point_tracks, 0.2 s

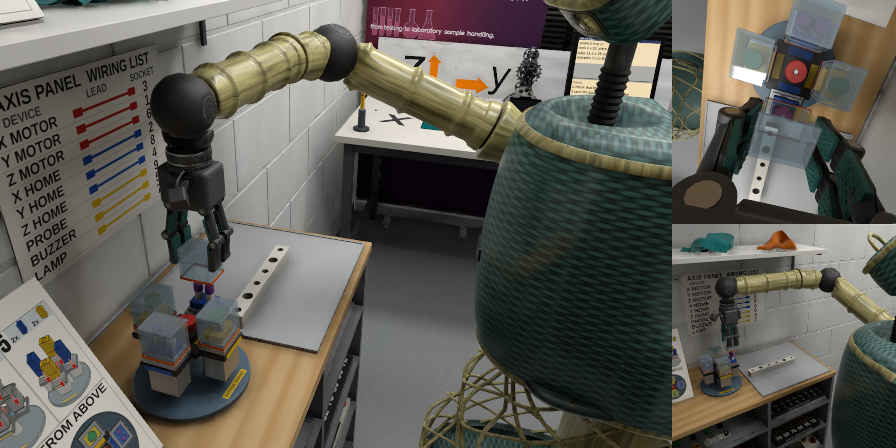R -214 42 817, -3 88 48, -95 -17 25, 54. Camera 653, 3 -88 -48
0: (191.1, 179.8, 0.759)
1: (220.0, 254.4, 0.808)
2: (178.1, 245.7, 0.826)

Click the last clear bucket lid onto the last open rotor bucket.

0: (191.6, 185.5, 0.764)
1: (216.9, 258.9, 0.813)
2: (180.6, 251.2, 0.829)
